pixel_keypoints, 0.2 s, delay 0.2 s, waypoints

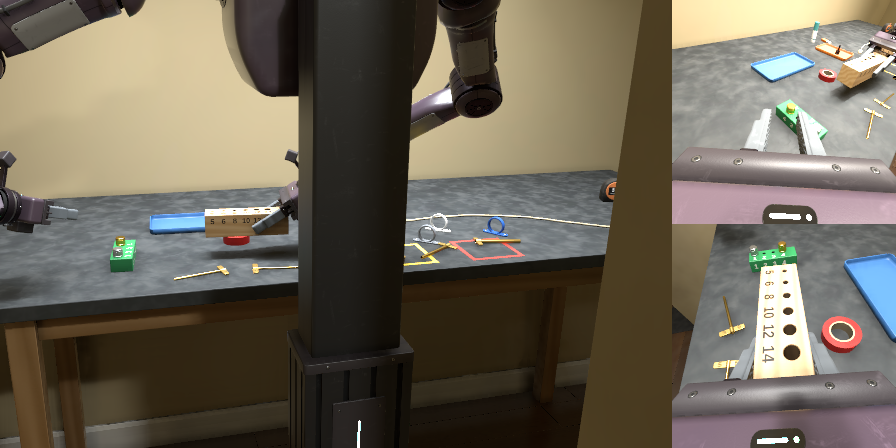R -172 -2 1532, -84 54 4, -15 -30 94, 50. L -544 -22 1392, 48 8 87, 86 14 -49, 30. Base. Camera 543, 2 -95 -31

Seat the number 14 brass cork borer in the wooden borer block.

R518418482470464498473454492 L177473500238485500222480500 B500500500
